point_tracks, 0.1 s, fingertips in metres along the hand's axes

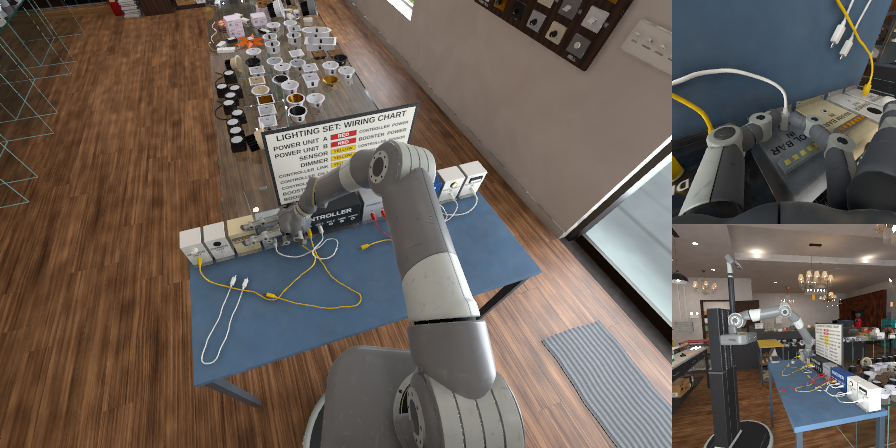R -210 61 1087, -56 57 60, -79 -15 -60, 9, tips 0 -16 175, 30 124 157, 0 17 177, -30 126 156. Base. Head 5 54. Camera 968, 0 -59 -81
0: (292.6, 221.0, 1.015)
1: (280.3, 240.5, 1.096)
2: (273.0, 239.6, 1.078)
3 thumb: (0.000, -0.016, 0.175)
4 index: (0.030, 0.124, 0.157)
5 middle: (0.000, 0.017, 0.177)
6 ring: (-0.030, 0.126, 0.156)
base: (0.000, 0.000, 0.000)
head: (0.089, 0.943)

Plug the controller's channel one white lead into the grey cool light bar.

0: (293.5, 221.2, 1.016)
1: (282.2, 240.9, 1.100)
2: (272.1, 239.5, 1.076)
3 thumb: (0.000, -0.025, 0.175)
4 index: (0.030, 0.126, 0.157)
5 middle: (0.000, 0.022, 0.177)
